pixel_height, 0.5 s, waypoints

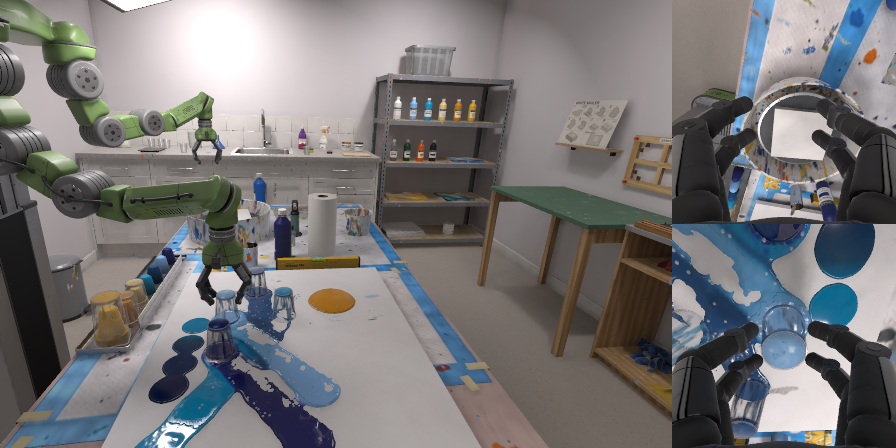R -255 452 796, -1 100 0, -99 -1 -14, 47, tips 19 -32 146, 18 31 146, -18 31 147, -18 -31 146. L -579 259 1679, 0 100 0, 92 0 40, 61, tips 18 39 147, 18 -38 147, -18 -38 147, -18 39 147. Base. Camera 559, 1 31 95, 100 -3 0

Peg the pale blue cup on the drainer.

R225299095500500499505t500498500i500502500m500503500r500498500 L207160300500500500501t500500500i500499500m500500500r500500500 B500500500
